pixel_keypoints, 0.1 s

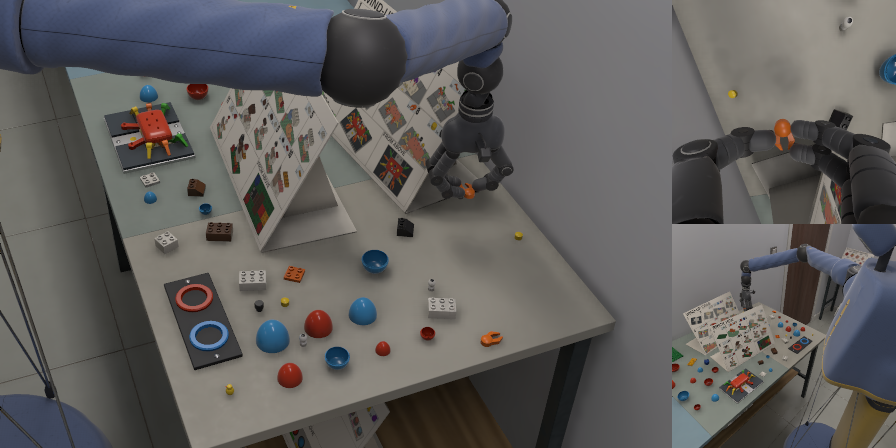R 245 -63 1752, 1 74 68, -100 7 -6, 16, tips 0 -21 158, 15 17 160, -15 18 160. Base. Camera 1999, 1 -75 -66

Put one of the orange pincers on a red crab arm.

R619340474621413478609415479t500502499i500498499m500497499 B500500500
